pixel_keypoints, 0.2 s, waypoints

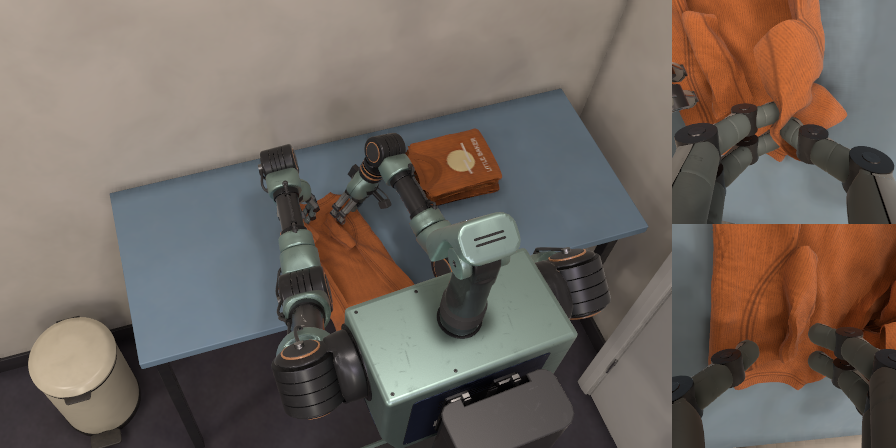R 27 -30 1868, -35 58 74, -64 43 -64, 36, tips 0 -27 145, 12 26 147, -12 26 147. L -84 -15 1841, 17 50 85, -94 35 -2, 0, tips 0 5 142, 12 -8 145, -12 -8 145. Base. Camera 1616, 1 -55 -84

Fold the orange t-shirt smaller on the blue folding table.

R533429499523467498510479502i500499500m500500500 L457450500464490500472486500t500485492i500515493m500515493 B500500500
